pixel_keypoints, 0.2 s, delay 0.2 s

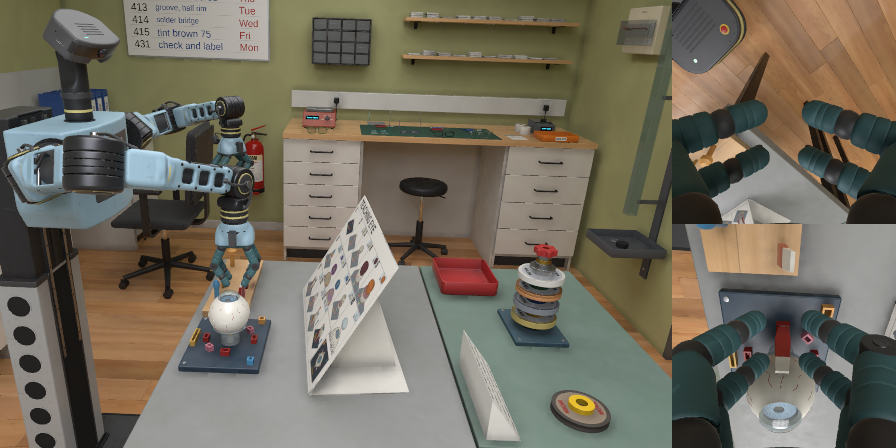R -222 120 1160, -3 95 30, 100 1 6, 24, tips 19 -20 131, 19 20 131, -19 20 131, -19 -20 131. L -324 -141 1624, -3 94 35, 66 -24 71, 20, tips 19 18 109, 19 -18 109, -19 -18 109, -19 18 109. Base. Camera 638, 3 -94 -34

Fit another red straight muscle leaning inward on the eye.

R402471571394545558412538583t500500500i500499500m500500500r500500500 L395375500402430502390433498t500499500i500500500m500500500r500499500 B500500500
